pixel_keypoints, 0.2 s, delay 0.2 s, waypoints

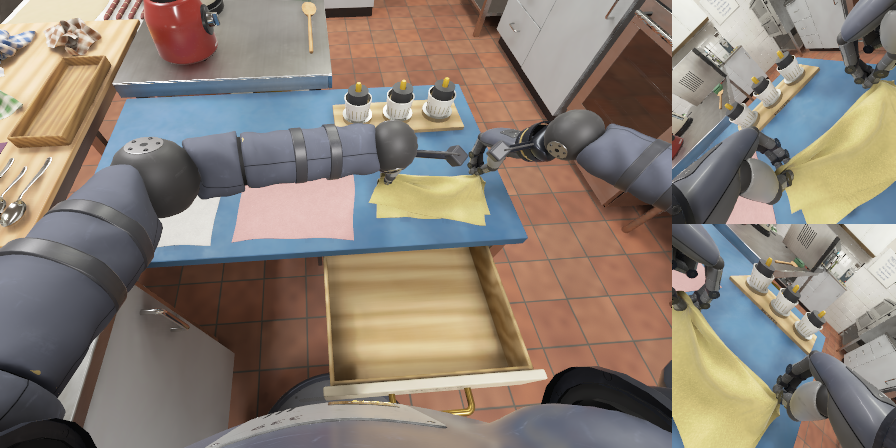R 310 -113 689, -1 52 85, -25 -83 50, 0, tips 17 50 121, 24 55 125, 7 49 123, -10 43 56, -22 42 51. L 109 -97 679, 0 52 85, -12 85 -52, 1, tips 16 -43 121, 23 -59 125, 6 -57 124, -10 -43 56, -22 -42 51. Base. Head -5 58. Camera 1429, 0 -53 -85

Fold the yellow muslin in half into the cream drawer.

R656351551636417545632408544t501515492i496487494m499493496r500500500l501500500 L555360553547424549547417543t502482492i498512495m499509495r500501501l501501501 B499500500 E502498
